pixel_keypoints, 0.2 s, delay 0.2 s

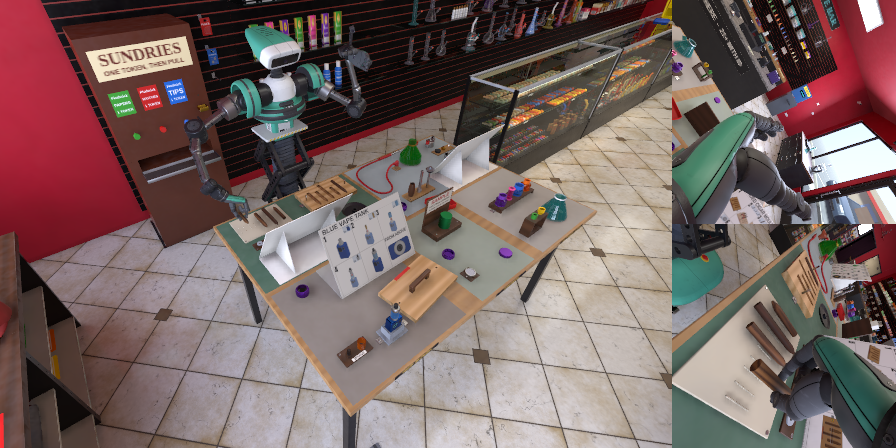R -450 -35 1693, 23 90 38, 80 -39 45, 7, tips 15 30 125, 15 61 126, 7 44 71, -10 40 63, -21 40 57. L 91 -757 1582, -30 51 -81, -93 -33 14, 96, tips 15 12 123, 21 -106 124, 4 -106 125, -13 -107 122, -28 -104 102. Base. Camera 1136, -2 -76 -65

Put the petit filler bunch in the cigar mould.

R420441524427475526429473522t500503499i500497500m500500500r500500501l500500500 L525246500 B500500500
